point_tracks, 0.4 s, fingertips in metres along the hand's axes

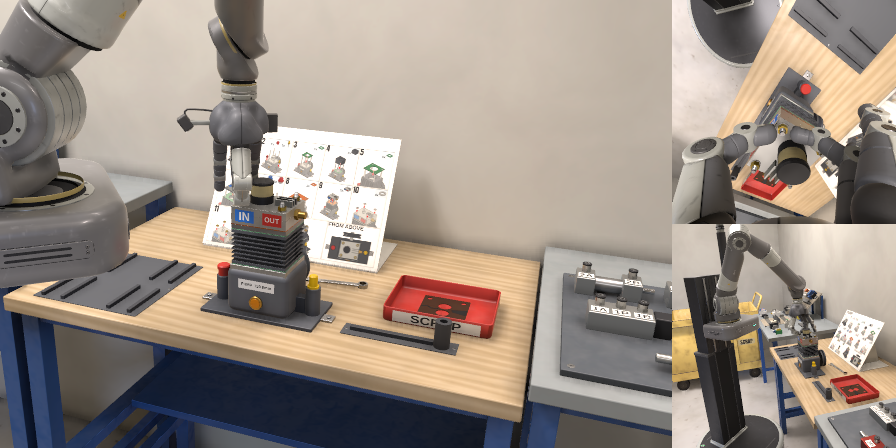R -170 -43 1190, -4 94 33, -20 -33 92, 15, tips 0 -21 159, 30 103 172, 0 18 161, -30 103 172. Base. Camera 1354, 4 -94 -33
0: (238.3, 130.9, 1.151)
1: (239.3, 201.3, 1.174)
2: (237.9, 195.4, 1.207)
3 thumb: (0.000, -0.021, 0.159)
4 index: (0.030, 0.103, 0.172)
5 middle: (0.000, 0.018, 0.161)
6 ring: (-0.030, 0.103, 0.172)
base: (0.000, 0.000, 0.000)

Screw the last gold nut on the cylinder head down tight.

0: (238.4, 130.9, 1.151)
1: (240.4, 201.3, 1.174)
2: (237.0, 195.4, 1.206)
3 thumb: (0.000, -0.020, 0.158)
4 index: (0.030, 0.124, 0.158)
5 middle: (0.000, 0.019, 0.161)
6 ring: (-0.030, 0.123, 0.158)
